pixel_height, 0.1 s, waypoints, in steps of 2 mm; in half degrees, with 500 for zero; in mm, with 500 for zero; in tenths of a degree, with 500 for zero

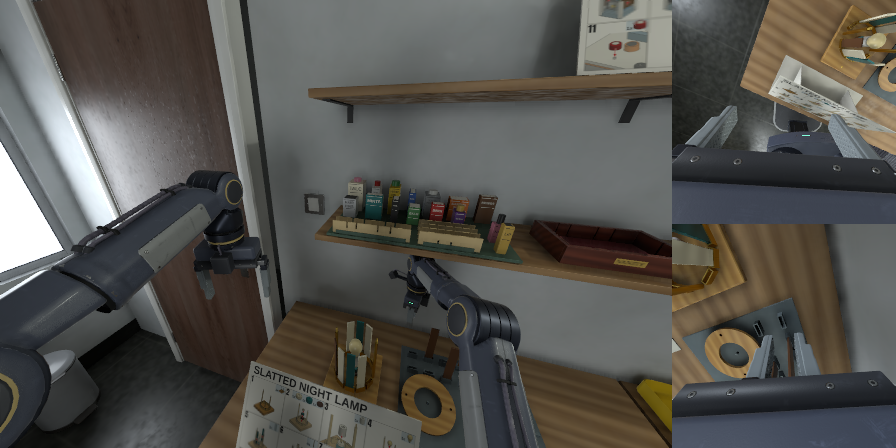R 272 637 599, 0 100 -1, 54 1 84, 24. L -210 332 380, 0 100 0, 100 0 5, 110. Base. Camera 1592, 0 41 91, 100 0 0

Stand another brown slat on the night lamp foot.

R422313482501487500500 L237290630 B500500500
